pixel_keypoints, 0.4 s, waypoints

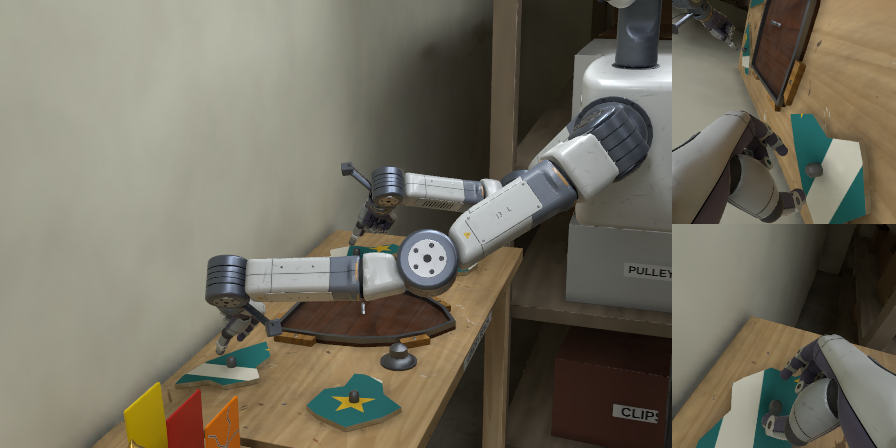R 52 27 2119, -44 77 46, 37 -32 87, 27, tips 15 17 125, 15 76 125, 6 43 74, -10 40 66, -21 39 59. L -189 213 1620, -42 73 54, -52 30 -80, 27, tips 15 -18 124, 16 -76 126, 6 -44 74, -10 -40 66, -21 -39 60. Camera 791, -3 -94 -33

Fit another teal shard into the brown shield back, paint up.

R544457500516522499524510501t500500500i500500500m500500500r500500500l500500500 L420632506390704509402692503t499491500i499511500m500500499l500500500
